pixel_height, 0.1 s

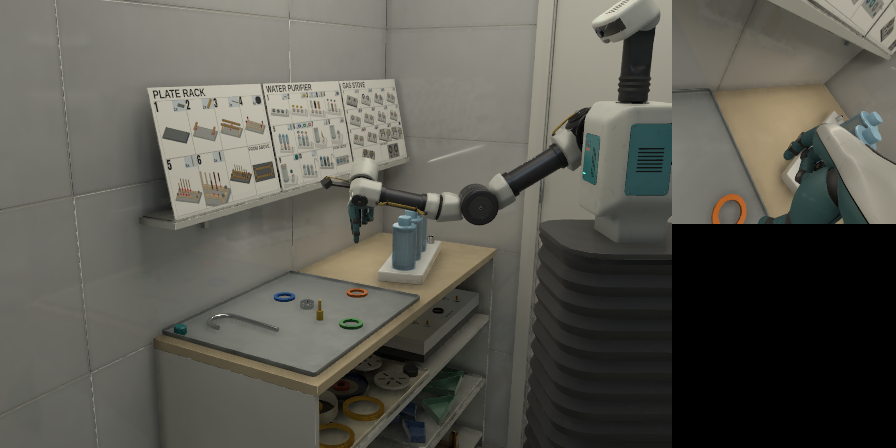R 56 472 1817, 0 100 1, -4 -1 100, 47, tips 15 4 124, 15 89 126, 6 44 74, -10 40 66, -21 39 59. Base. Camera 654, 0 24 97, 100 0 0

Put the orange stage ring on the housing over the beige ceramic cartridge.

R356253127500494500499t500500500i500500500m500500500r500500499l499500500 B500500500
